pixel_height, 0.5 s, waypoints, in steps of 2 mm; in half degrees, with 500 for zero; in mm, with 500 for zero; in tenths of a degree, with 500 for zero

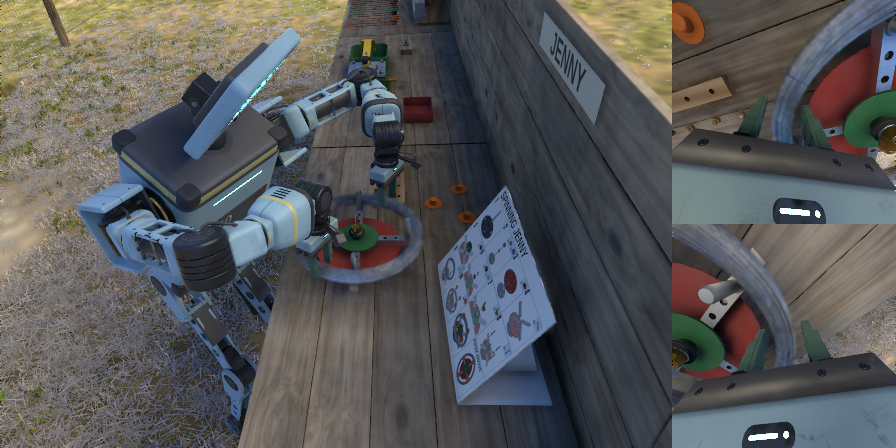R -106 844 902, 0 100 0, -57 0 -82, 46. L 81 844 1169, 0 100 0, -57 0 -82, 46. Base. Camera 1811, -5 62 78, 100 8 0

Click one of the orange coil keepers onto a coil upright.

R302279507500500500500 L424190487500500500500 B500500500
